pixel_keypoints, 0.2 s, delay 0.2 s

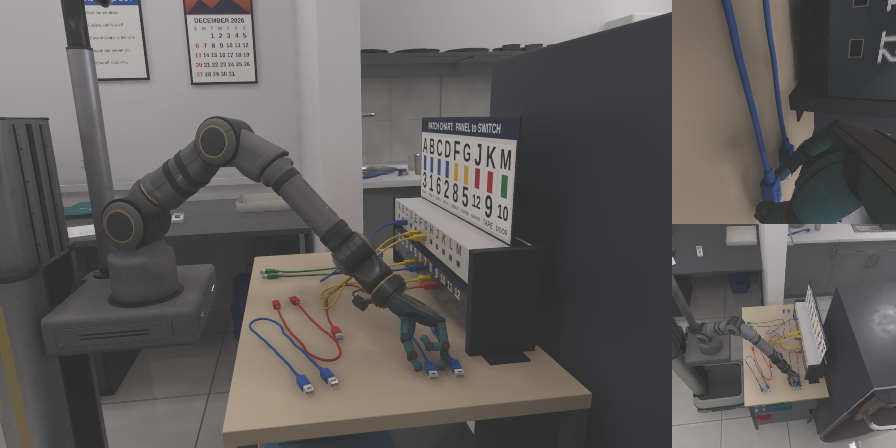R 148 220 706, 6 89 -46, 100 -4 4, 13, tips 12 22 104, 13 57 105, 5 36 62. Base. Camera 394, -3 -97 -23

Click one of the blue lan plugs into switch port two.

R581598498585707498600705498t501505500i500494500m500500500
